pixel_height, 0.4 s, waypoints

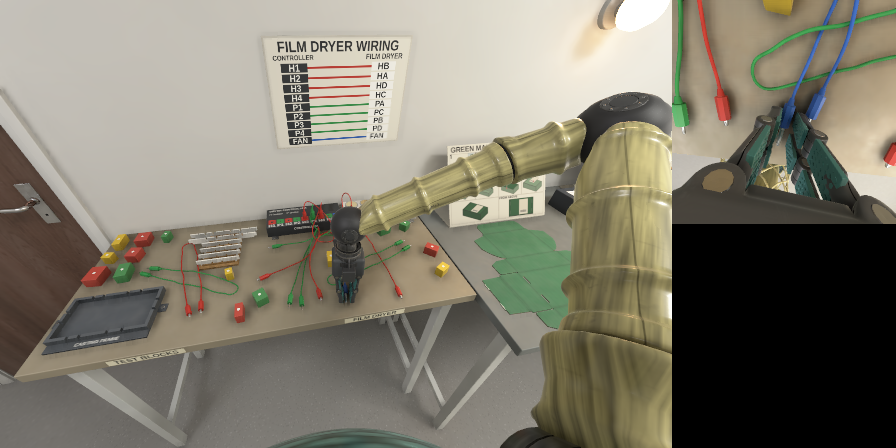R 29 590 447, -1 100 -4, 100 1 2, 18. Base. Head -17 38. Camera 611, 0 61 79, 100 0 0

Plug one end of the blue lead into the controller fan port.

R345280022500500500500 B500500500
